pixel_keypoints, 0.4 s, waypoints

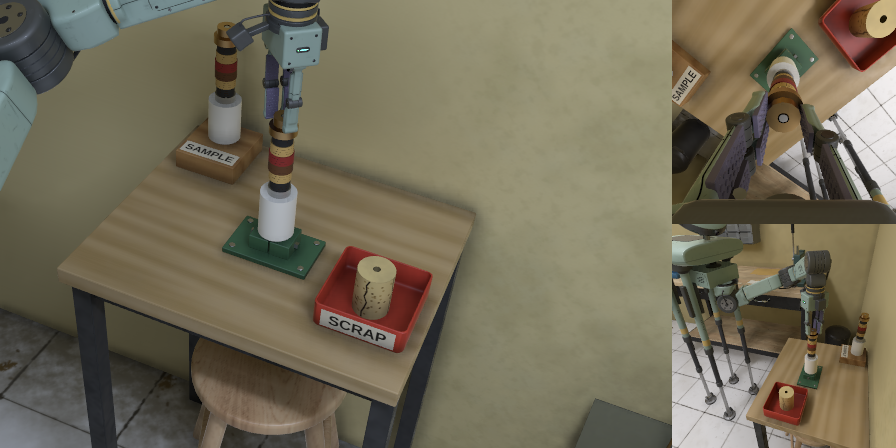R -71 -155 1217, -10 77 63, 39 62 -68, 30. Camera 920, 10 -76 -64

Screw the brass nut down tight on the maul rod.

R454217500440315504456350497
